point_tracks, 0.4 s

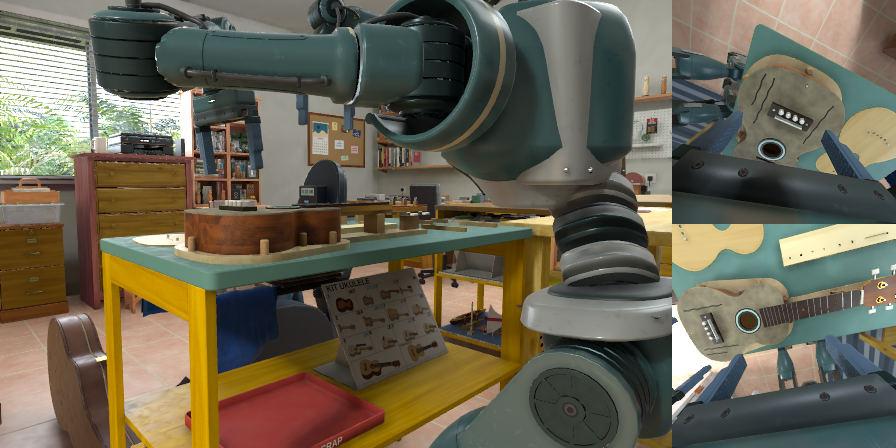R -18 -205 911, 0 100 9, 73 -6 68, 110. L -179 -101 784, 11 98 14, -80 0 60, 110. Base. Camera 962, 0 -100 -8
0: (325.8, 58.7, 0.900)
1: (300.5, 117.3, 0.866)
2: (349.1, 123.4, 0.955)
10: (221.3, 92.5, 0.768)
11: (207.2, 166.9, 0.823)
12: (257.5, 160.9, 0.745)
base: (0.000, 0.000, 0.000)

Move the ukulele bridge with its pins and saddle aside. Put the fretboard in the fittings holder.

0: (325.8, 59.0, 0.901)
1: (300.4, 117.5, 0.867)
2: (349.1, 123.6, 0.955)
10: (234.4, 88.6, 0.796)
11: (217.5, 159.5, 0.854)
12: (256.1, 156.4, 0.759)
